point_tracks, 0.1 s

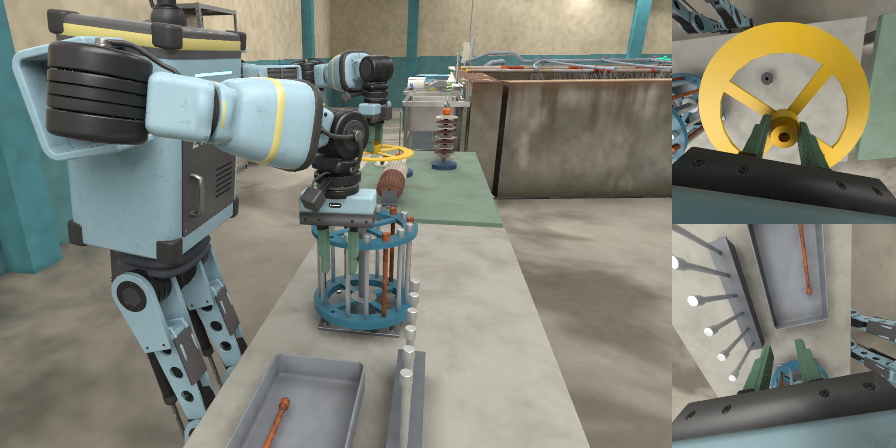R 5 65 743, 2 94 34, -98 -5 18, 31. L 108 -219 1322, 0 94 35, 51 -30 81, 37. Base. Camera 571, -1 -94 -34
0: (336.9, 191.0, 0.703)
1: (354.0, 264.8, 0.738)
2: (322.3, 262.8, 0.748)
10: (374.3, 101.9, 1.280)
11: (377.5, 143.9, 1.344)
12: (368.5, 147.3, 1.299)
base: (0.000, 0.000, 0.000)

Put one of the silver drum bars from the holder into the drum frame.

0: (370.3, 187.2, 0.716)
1: (385.4, 259.9, 0.752)
2: (353.8, 257.9, 0.762)
10: (374.4, 101.4, 1.279)
11: (376.9, 143.7, 1.340)
12: (369.3, 146.5, 1.302)
